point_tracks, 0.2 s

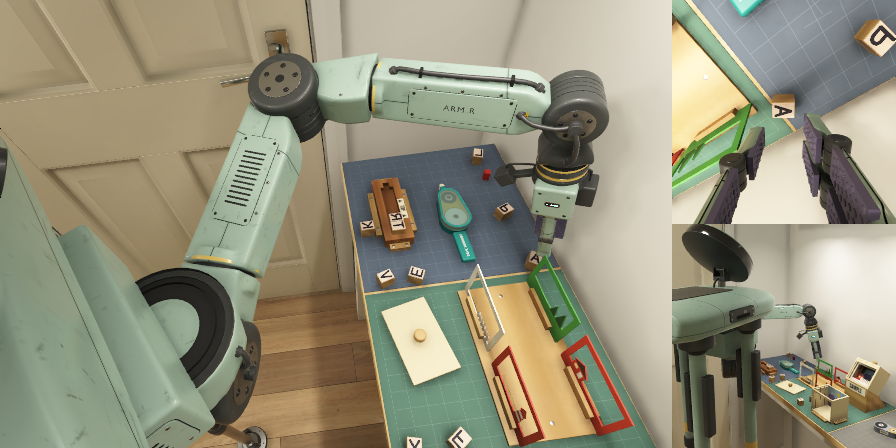R 349 22 640, 26 66 71, 48 -73 50, 34. Camera 635, -6 -59 -80
0: (556.1, 183.4, 0.555)
1: (542.3, 248.6, 0.626)
2: (549.0, 224.3, 0.653)

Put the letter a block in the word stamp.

0: (553.4, 188.0, 0.563)
1: (540.0, 251.9, 0.634)
2: (546.8, 227.8, 0.661)
